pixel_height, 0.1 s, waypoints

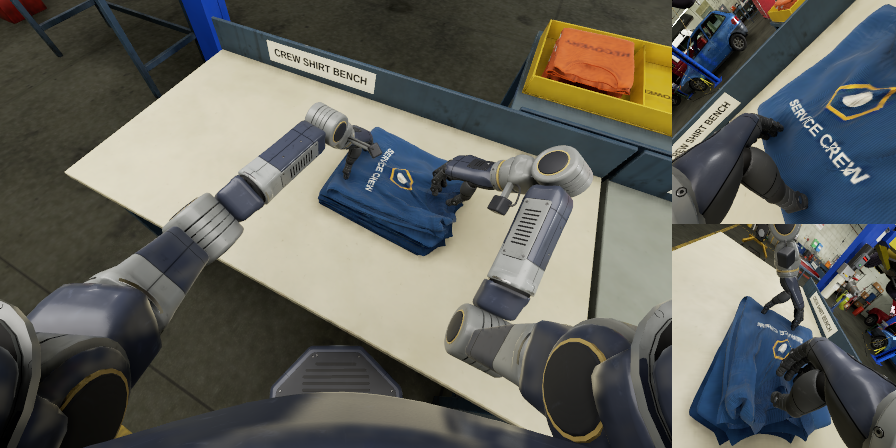R 249 549 391, -14 99 8, -66 -15 74, 23, tips 14 25 125, 21 62 125, 4 64 125, -12 64 121, -27 65 110. L 59 603 540, 1 100 1, -57 1 -82, 96, tips 16 9 123, 21 -106 124, 4 -106 125, -13 -107 121, -28 -103 103. Base. Head 0 60. Camera 684, 0 87 50, 100 0 0

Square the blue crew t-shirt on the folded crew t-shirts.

R465171159502489500493t501506499i500500500m500499500r500500500l500500500 L357162078500500501500t499499501i500500500m500499499r500500500l500500499 B500500500 E500496
